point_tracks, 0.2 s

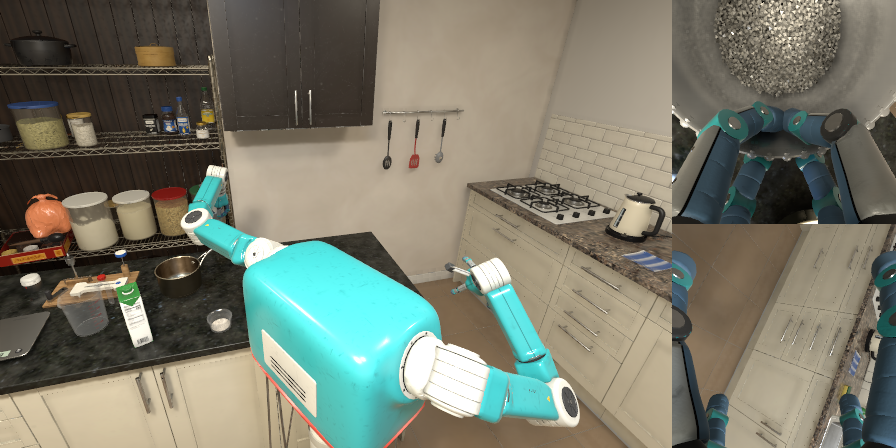R 411 168 1010, 25 22 94, 90 -42 -13, 126, tips 0 -73 123, 72 0 123, 0 72 123, -72 0 123. L -501 -38 1484, -20 71 68, -25 -71 66, 2, tips 0 6 122, 7 0 122, 0 -9 123, -9 0 123. Base. Camera 886, 1 -90 -44
0: (482.8, 277.9, 0.896)
1: (452.7, 290.8, 1.019)
2: (500.4, 270.7, 1.000)
3: (0.000, -0.073, 0.123)
4: (0.072, 0.000, 0.123)
5: (0.000, 0.072, 0.123)
6: (-0.072, 0.000, 0.123)
10: (217.1, 192.6, 1.403)
11: (217.9, 212.3, 1.491)
12: (218.1, 215.9, 1.477)
13: (0.000, 0.006, 0.122)
14: (0.007, 0.000, 0.122)
15: (0.000, -0.009, 0.123)
16: (-0.009, 0.000, 0.123)
base: (0.000, 0.000, 0.000)

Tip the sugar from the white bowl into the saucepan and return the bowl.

0: (483.1, 278.0, 0.896)
1: (452.9, 290.9, 1.019)
2: (500.6, 270.8, 1.000)
10: (212.7, 195.5, 1.392)
11: (213.1, 214.8, 1.481)
12: (214.2, 218.0, 1.469)
13: (-0.001, -0.019, 0.101)
14: (-0.027, -0.001, 0.090)
15: (-0.002, 0.029, 0.084)
16: (0.028, -0.001, 0.087)
